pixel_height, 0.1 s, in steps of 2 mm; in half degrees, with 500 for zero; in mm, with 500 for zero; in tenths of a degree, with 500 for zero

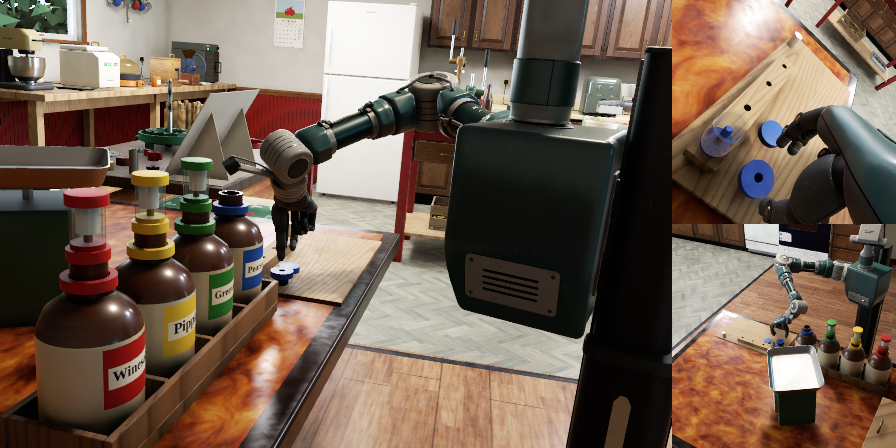R -74 359 1151, 1 100 -1, 12 0 99, 55, tips 15 12 124, 24 82 125, 6 82 125, -10 40 66, -22 39 60. Base. Camera 1202, 2 25 97, 100 -7 0

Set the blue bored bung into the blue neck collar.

R283254415500500500496t500504500i500498500m500498500r500500500l500500500 B500500500
